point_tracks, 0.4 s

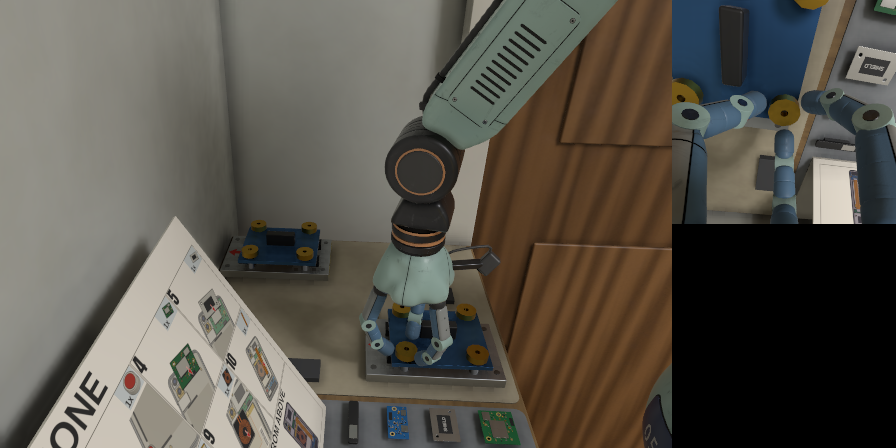R 90 150 664, -1 87 50, -38 46 -80, 33, tips 0 -25 146, 21 12 147, -21 12 146. Base. Camera 519, 2 -86 -50
0: (414.3, 263.3, 0.604)
1: (411.8, 328.9, 0.685)
2: (400.4, 356.0, 0.642)
3: (0.000, -0.025, 0.146)
4: (0.021, 0.012, 0.147)
5: (-0.021, 0.012, 0.146)
base: (0.000, 0.000, 0.000)

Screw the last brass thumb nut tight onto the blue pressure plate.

0: (413.9, 266.0, 0.606)
1: (394.1, 331.6, 0.686)
2: (418.8, 357.6, 0.645)
